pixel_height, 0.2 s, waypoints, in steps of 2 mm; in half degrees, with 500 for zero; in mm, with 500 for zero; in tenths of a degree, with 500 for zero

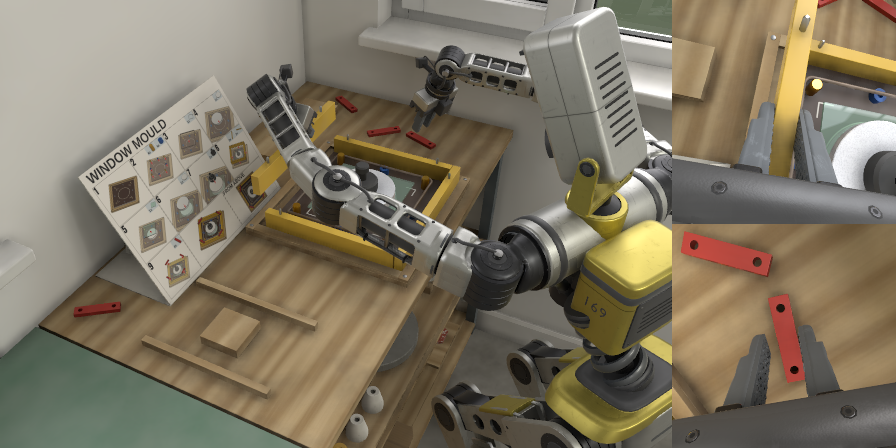R 198 941 1510, -23 94 26, 75 0 66, 25. L -87 846 1337, 31 77 56, 89 -3 -46, 18. Base. Camera 1773, -1 64 77, 100 2 0

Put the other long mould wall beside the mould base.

R421123417 L303156424500499501483
